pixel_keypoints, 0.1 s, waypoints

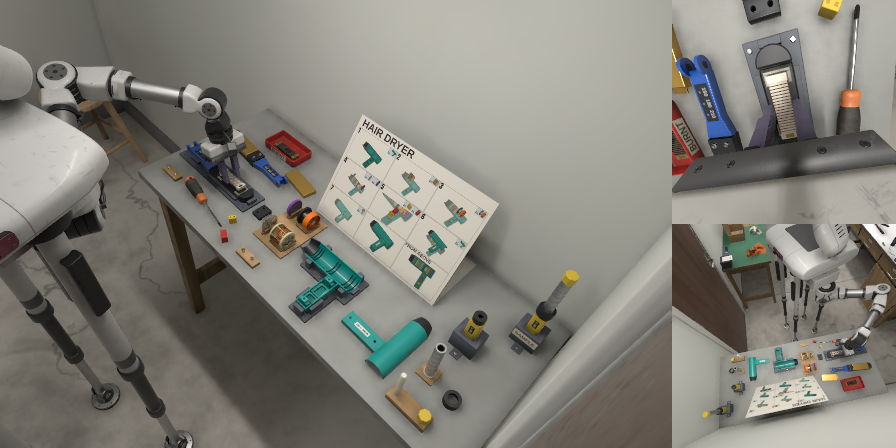R -297 -137 1390, 8 76 64, -72 49 -49, 25. Base. Camera 1021, 7 -66 -75

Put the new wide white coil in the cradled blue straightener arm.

R387377506401427504391435508 B500500500
